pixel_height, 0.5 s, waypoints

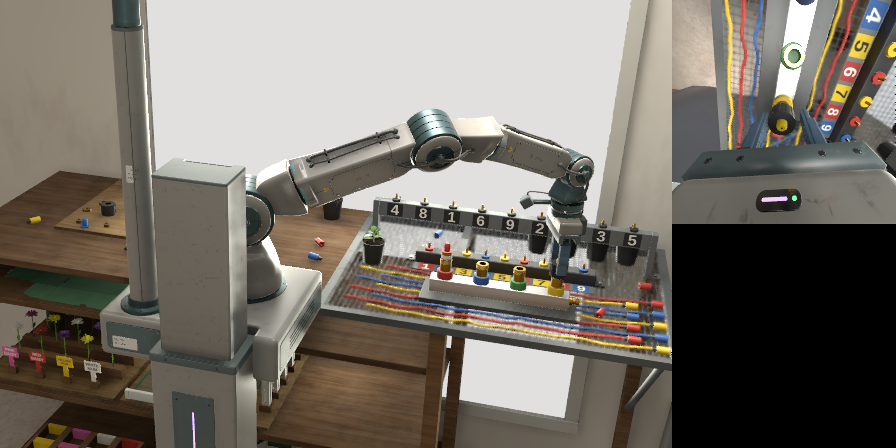R 510 849 1747, 0 100 -1, -2 1 100, 45. Base. Camera 962, 1 40 92, 100 -3 0

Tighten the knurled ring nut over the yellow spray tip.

R557264113500501500481 B500500499
